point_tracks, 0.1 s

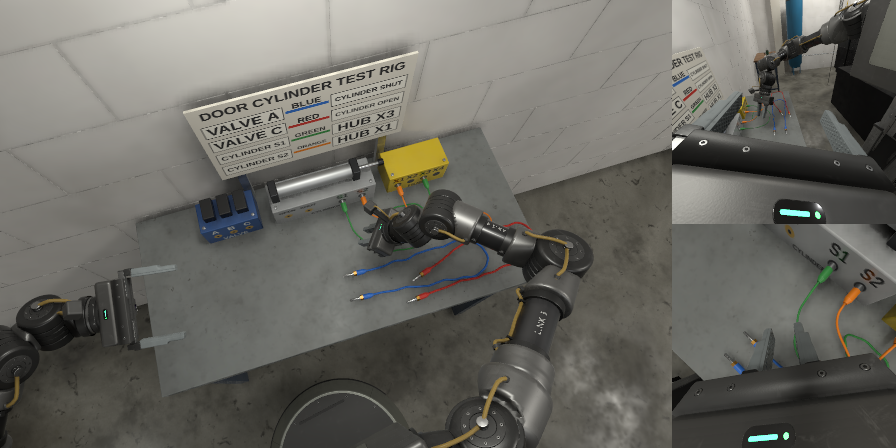R 79 33 1143, -45 13 88, 36 -88 32, 28. L -289 139 774, 98 -14 15, 15 99 -5, 110. Base. Camera 2052, -1 -35 -94
0: (390.7, 230.2, 1.037)
1: (361.8, 243.8, 1.135)
2: (367.9, 227.4, 1.150)
10: (101.8, 312.8, 0.756)
11: (177.8, 337.6, 0.771)
12: (168.1, 265.0, 0.777)
base: (0.000, 0.000, 0.000)

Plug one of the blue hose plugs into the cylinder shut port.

0: (396.3, 233.7, 1.038)
1: (367.4, 251.3, 1.132)
2: (370.4, 234.0, 1.148)
10: (101.7, 312.7, 0.757)
11: (177.7, 337.5, 0.771)
12: (168.0, 264.9, 0.777)
